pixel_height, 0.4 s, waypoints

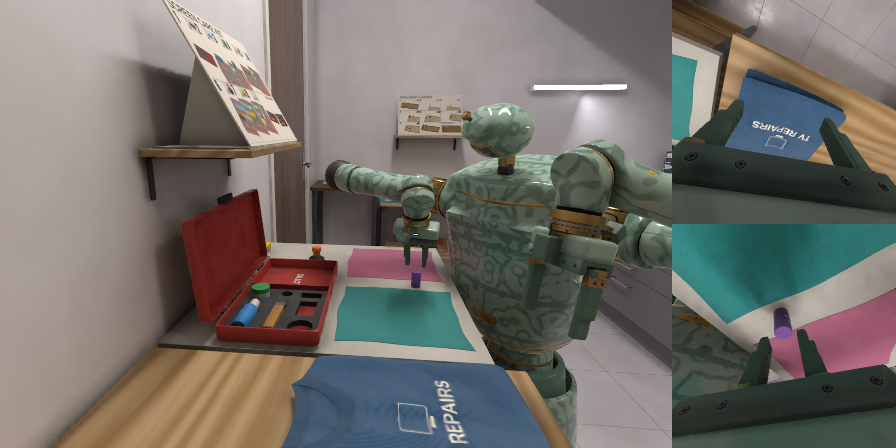R 219 345 966, 11 94 33, -94 -2 35, 33. L 315 260 500, -17 98 -11, 11 -9 -99, 96. Base. Camera 427, 0 24 97, 100 -1 0

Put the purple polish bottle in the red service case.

R415261078500500499500 L551313167 B500500500
